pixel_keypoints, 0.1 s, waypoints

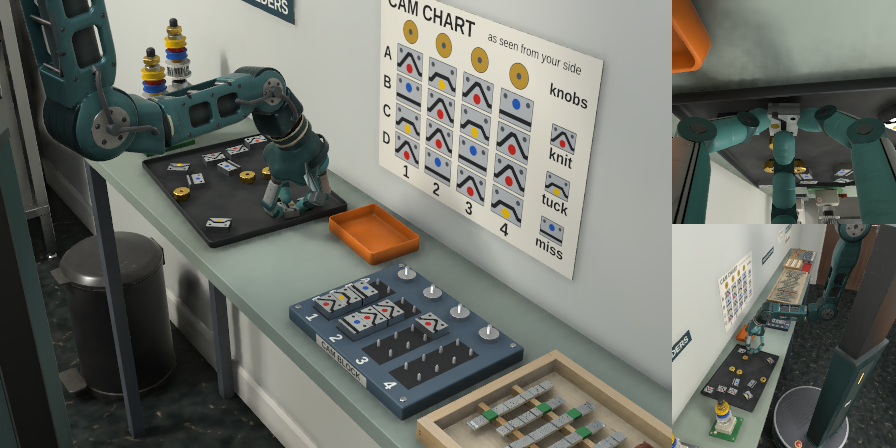R -78 -36 1457, -16 60 79, -98 -21 -4, 15, tips 0 -22 152, 18 11 152, -5 3 144. Base. Camera 729, -1 -87 -50

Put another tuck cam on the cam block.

R459377492458452493443448494t500505498i494496497m492505505 B500500500
